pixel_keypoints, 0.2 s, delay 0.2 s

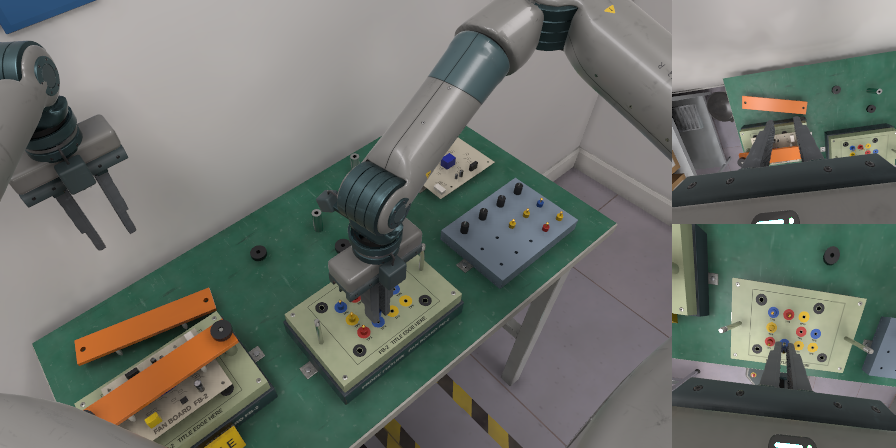R 65 134 819, 7 64 77, 79 -51 34, 10. L -320 10 748, 7 63 77, 79 -51 34, 35. Base. Camera 819, -7 -63 -77

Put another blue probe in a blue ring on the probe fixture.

R540561503536632505545621501 L239420500 B500500500
